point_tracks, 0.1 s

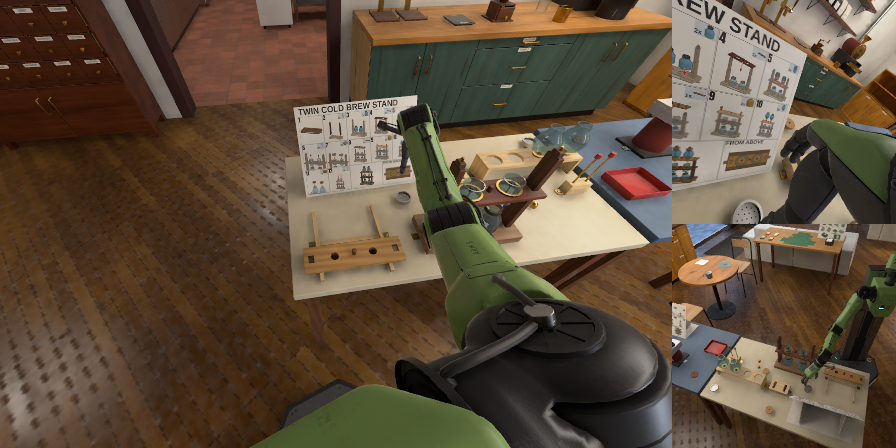R 230 -199 830, 1 62 79, 52 -68 52, 76, tips 15 1 124, 24 92 125, 6 92 125, -10 40 66. Base. Head -25 52. Camera 685, 0 -61 -79
0: (416.1, 126.2, 0.735)
1: (401.5, 169.0, 0.805)
2: (412.6, 152.4, 0.855)
3: (0.015, 0.001, 0.124)
4: (0.024, 0.092, 0.125)
5: (0.006, 0.092, 0.125)
6: (-0.010, 0.040, 0.066)
base: (0.000, 0.000, 0.000)
head: (-0.437, 0.909)

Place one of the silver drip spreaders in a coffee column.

0: (413.3, 145.4, 0.777)
1: (399.5, 184.4, 0.847)
2: (410.1, 167.7, 0.897)
